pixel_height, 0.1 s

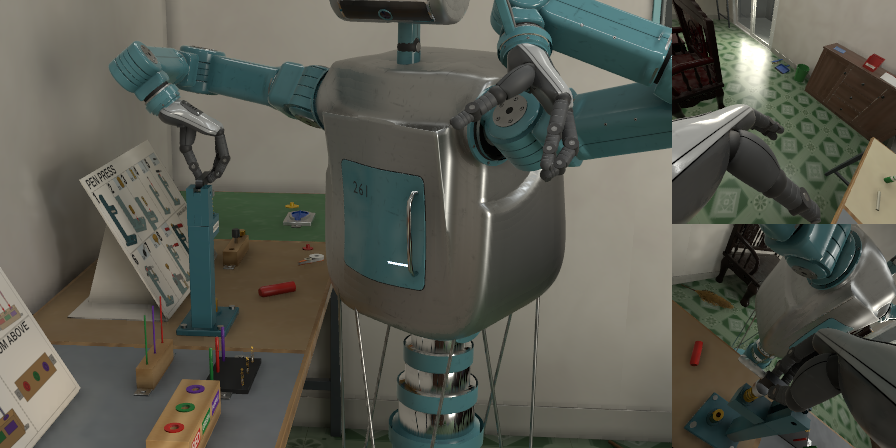R -230 351 1682, 5 100 2, 99 -5 -10, 6, tips 15 35 124, 24 56 126, 6 57 125. L 189 187 1076, -61 62 -49, -77 -33 54, 96, tips 15 12 123, 21 -106 124, 4 -106 125. Base. Camera 628, 0 25 97, 100 0 0

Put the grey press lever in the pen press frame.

R205177270500500500494t503521492i497487494m499490495 L503141442
